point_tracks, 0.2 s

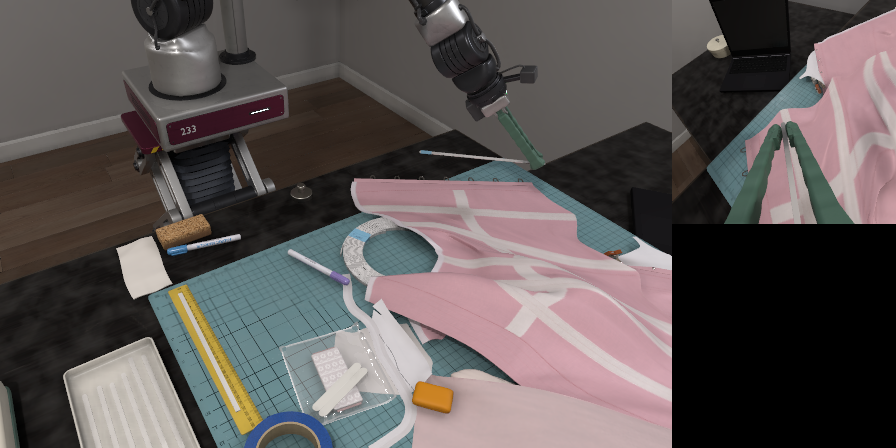R 377 -126 994, 64 65 40, -14 62 -77, 6. Camera 657, 0 -78 -62
0: (500.7, 110.2, 0.945)
1: (532.1, 153.4, 1.004)
2: (534.2, 160.4, 0.984)

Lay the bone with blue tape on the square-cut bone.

0: (486.0, 114.8, 0.930)
1: (519.7, 160.4, 0.982)
2: (520.6, 166.0, 0.967)
